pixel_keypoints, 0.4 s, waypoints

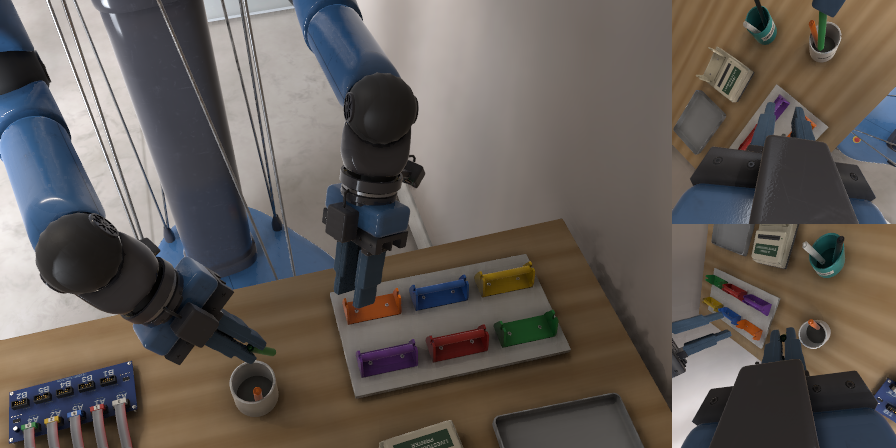R -101 137 748, 62 49 61, -59 80 -5, 9. L 23 79 794, -11 91 41, -63 -38 68, 26. Camera 833, -1 -59 -81

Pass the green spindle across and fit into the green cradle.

R359563500450611495440631501 L525431479477555466505583477
